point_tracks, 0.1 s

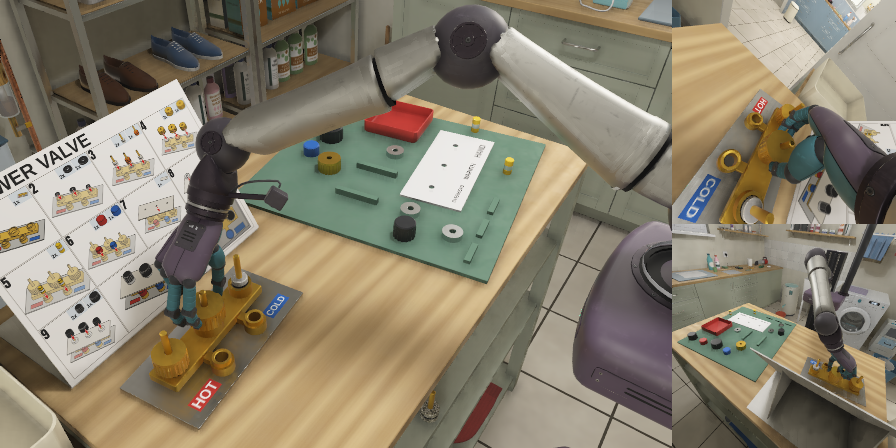R -194 119 866, 0 77 64, -46 57 -68, 47, tips 15 16 124, 24 78 125, 6 78 125, -10 43 56, -22 42 51. Base. Camera 1577, 0 -77 -64
0: (190.2, 242.8, 0.789)
1: (217.0, 288.7, 0.888)
2: (189.2, 319.0, 0.843)
3: (0.015, 0.016, 0.124)
4: (0.024, 0.078, 0.125)
5: (0.006, 0.078, 0.125)
6: (-0.010, 0.043, 0.056)
7: (-0.022, 0.042, 0.051)
base: (0.000, 0.000, 0.000)

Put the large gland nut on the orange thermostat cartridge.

0: (192.2, 249.0, 0.796)
1: (215.4, 297.0, 0.891)
2: (193.9, 320.6, 0.855)
3: (0.018, 0.053, 0.113)
4: (0.022, 0.059, 0.121)
5: (0.005, 0.058, 0.119)
6: (-0.011, 0.042, 0.056)
7: (-0.021, 0.042, 0.051)
